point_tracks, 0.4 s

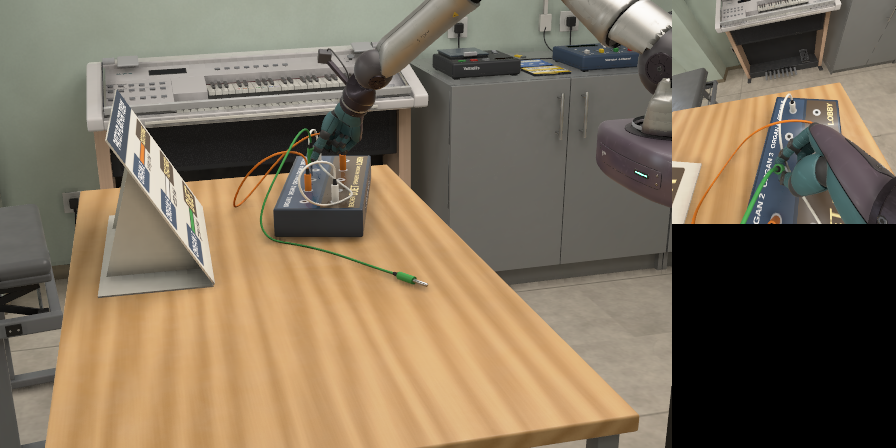R -47 -144 1897, -62 78 12, 18 -1 98, 0, tips 6 39 123, 21 56 127, 7 45 62, -11 43 55, -22 42 50. Base. Camera 615, -3 -94 -34
0: (348.5, 106.8, 1.883)
1: (311.2, 152.6, 1.887)
2: (313.2, 153.2, 1.906)
3: (0.006, 0.039, 0.123)
4: (0.021, 0.056, 0.127)
5: (0.007, 0.045, 0.062)
6: (-0.011, 0.043, 0.055)
7: (-0.022, 0.042, 0.050)
base: (0.000, 0.000, 0.000)

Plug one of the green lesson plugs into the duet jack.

0: (352.1, 109.9, 1.876)
1: (311.6, 152.9, 1.888)
2: (313.6, 152.9, 1.908)
3: (0.016, 0.055, 0.118)
4: (0.020, 0.037, 0.118)
6: (-0.010, 0.043, 0.056)
7: (-0.022, 0.042, 0.051)
